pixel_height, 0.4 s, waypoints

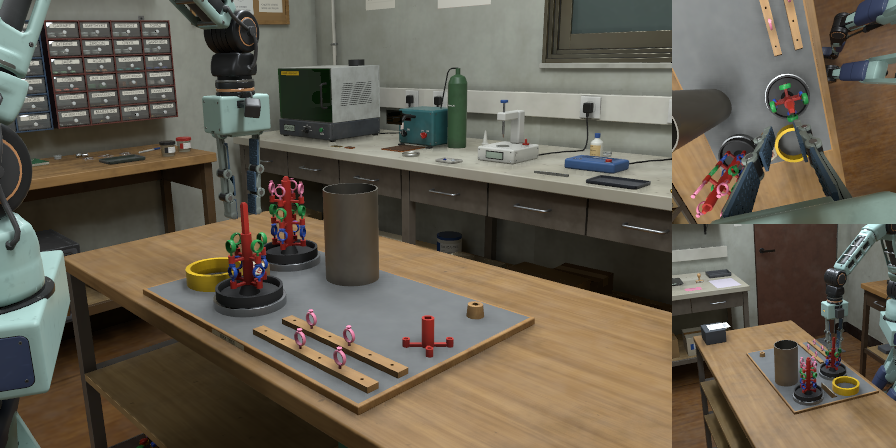R -168 251 1095, -1 100 -1, -75 -1 -66, 35. Base. Camera 429, -1 26 97, 100 3 0

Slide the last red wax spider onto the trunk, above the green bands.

R281204172499491500500 B500500500
